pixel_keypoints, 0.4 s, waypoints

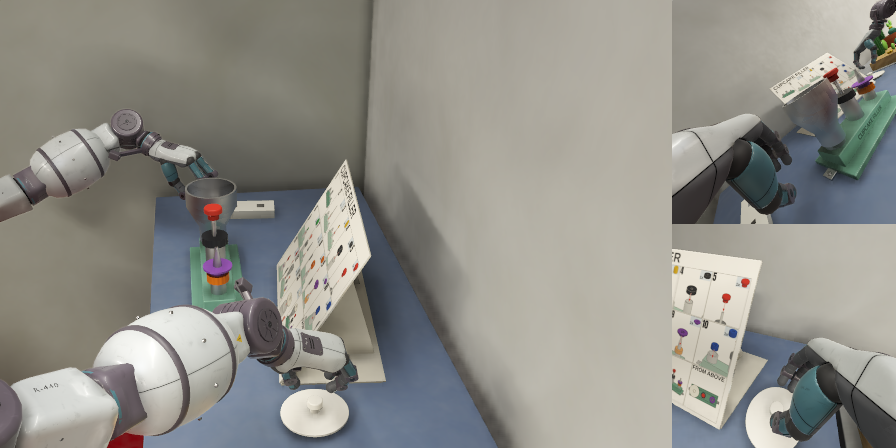R -40 269 1276, -9 63 77, 99 -4 15, 42, tips 22 27 153, 34 90 154, 9 90 155. L -352 -73 1900, 41 86 29, -86 26 43, 29, tips 22 -33 153, 34 -83 154, 9 -83 154. Base. Camera 914, 3 -89 -45

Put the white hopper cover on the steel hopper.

R481712528458763526496759526t500500500i500500500m500500500 L341394500357459499370452501t500501500i500499500m500500500 B500500500
